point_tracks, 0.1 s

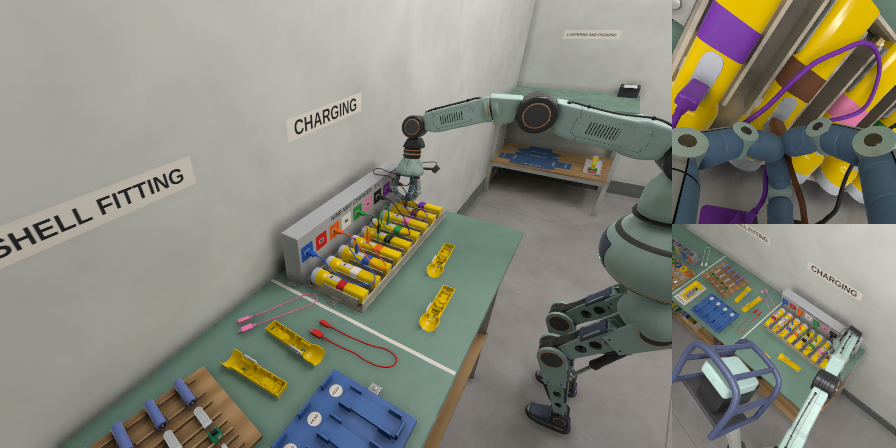R 249 -85 1245, -5 94 33, -49 26 -83, 1, tips 0 -8 132, 8 1 134, -9 1 134. Base. Camera 679, -4 -85 -53
0: (409.5, 165.2, 1.205)
1: (406.3, 198.4, 1.253)
2: (404.4, 199.6, 1.236)
3: (0.000, -0.008, 0.132)
4: (0.008, 0.001, 0.134)
5: (-0.009, 0.001, 0.134)
base: (0.000, 0.000, 0.000)

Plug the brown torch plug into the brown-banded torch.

0: (409.5, 165.0, 1.205)
1: (406.9, 197.8, 1.259)
2: (403.8, 199.8, 1.231)
3: (0.000, -0.016, 0.132)
4: (0.014, 0.008, 0.132)
5: (-0.015, 0.008, 0.132)
